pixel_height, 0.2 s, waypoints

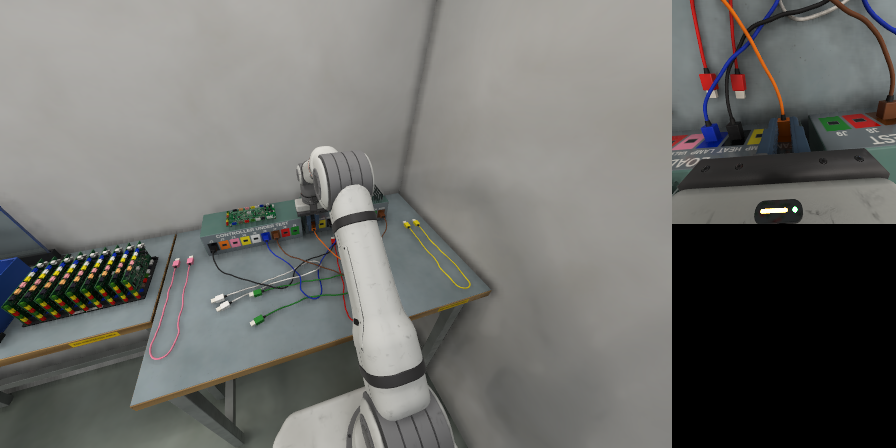R -86 595 708, 0 100 0, -96 0 -27, 17. Base. Camera 644, 0 64 77, 100 0 0

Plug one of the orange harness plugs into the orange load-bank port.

R313226049501500500483 B500500500
